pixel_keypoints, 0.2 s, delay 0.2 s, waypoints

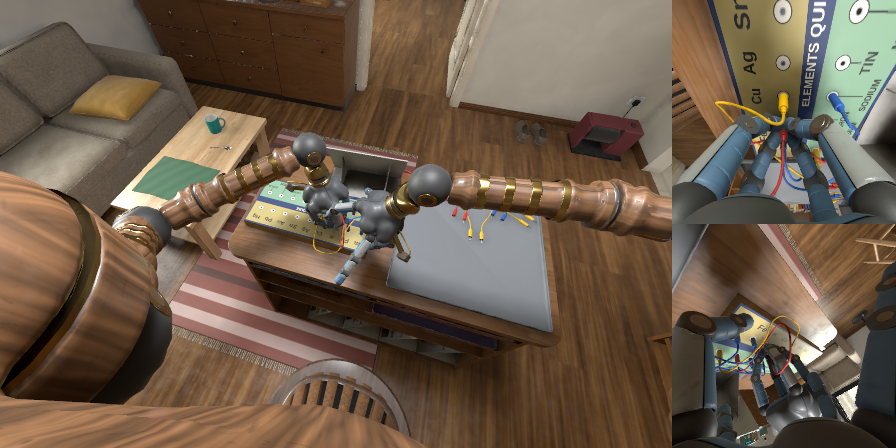R 44 25 772, -48 35 80, -82 -50 -28, 119, tips 0 -70 179, 146 0 158, 0 69 179, -146 0 158. L -4 -7 896, 21 60 77, -44 -64 63, 5, tips 0 12 178, 13 0 178, 1 -13 178, -12 1 178. Base. Camera 812, 0 -55 -83

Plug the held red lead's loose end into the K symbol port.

R543479470t500500500i501500500m500500500r500500500 L490460508497495505500500512t500474482i463500471m499537471r536499472 B500500500
